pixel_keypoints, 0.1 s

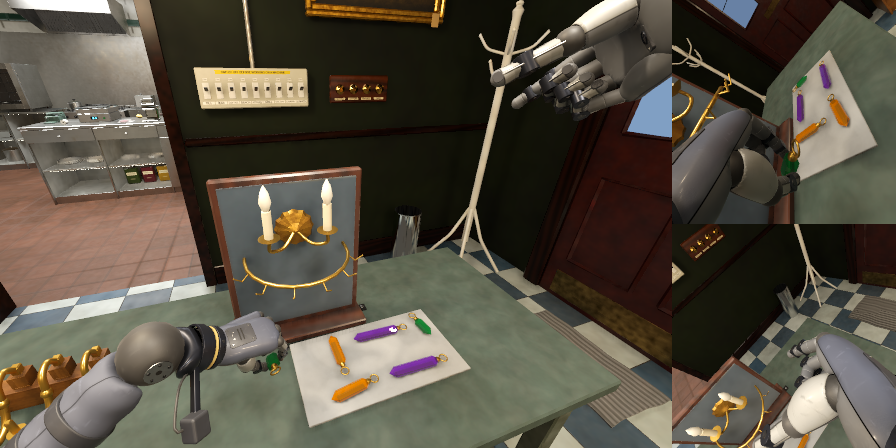R 194 -145 309, -72 28 64, 64 -13 76, 72, tips 15 -12 123, 15 105 124, 6 44 75, -10 40 66, -21 39 60. L -116 250 523, 9 66 75, -84 45 -30, 9, tips 15 -30 124, 16 -62 126, 7 -45 64, -10 -43 57, -22 -42 52. Base. Camera 592, 0 -89 -45

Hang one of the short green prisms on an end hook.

R840172500669284507683312495t500500500i500500501m500500500r500500500l500500500 L393645496416701477425687480t501484495i502516494m500500499r500500499l500500500 B500500500
